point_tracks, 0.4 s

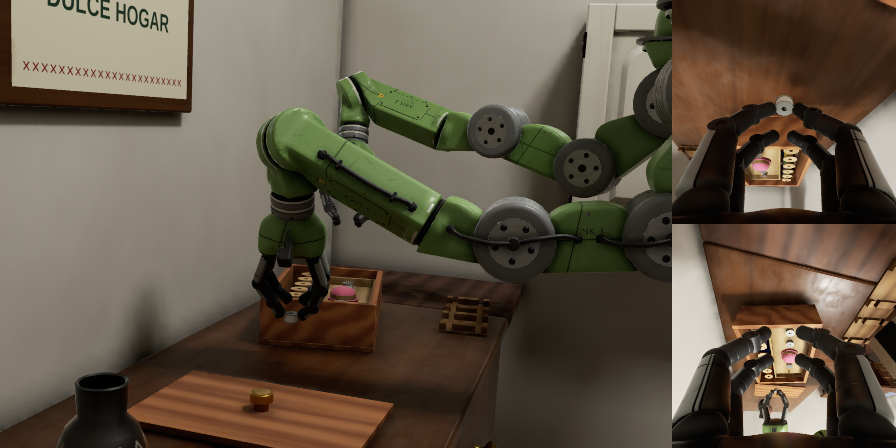R 22 -14 1485, -8 97 -21, 99 6 -9, 26, tips 19 -21 147, 18 21 147, -18 21 146, -18 -21 147. L -62 115 1116, -2 88 47, -99 -7 9, 17, tips 18 16 146, 18 -16 146, -18 -13 146, -18 12 145. Base. Camera 359, 5 -99 -14
0: (350.9, 156.6, 1.510)
1: (334.3, 215.3, 1.487)
2: (358.2, 216.7, 1.483)
3: (0.019, -0.021, 0.147)
4: (0.018, 0.021, 0.147)
5: (-0.018, 0.021, 0.146)
6: (-0.018, -0.021, 0.147)
10: (291.8, 229.5, 1.059)
11: (279.8, 301.1, 1.117)
12: (304.8, 303.1, 1.114)
13: (0.018, 0.016, 0.146)
14: (0.018, -0.016, 0.146)
15: (-0.018, -0.013, 0.146)
16: (-0.018, 0.012, 0.145)
base: (0.000, 0.000, 0.000)

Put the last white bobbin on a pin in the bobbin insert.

0: (350.9, 156.6, 1.510)
1: (334.2, 215.3, 1.488)
2: (358.2, 216.8, 1.483)
3: (0.019, -0.022, 0.147)
10: (325.5, 205.9, 1.138)
11: (317.7, 274.2, 1.195)
12: (331.8, 275.2, 1.193)
13: (0.018, 0.014, 0.146)
14: (0.018, -0.013, 0.146)
15: (-0.018, -0.013, 0.145)
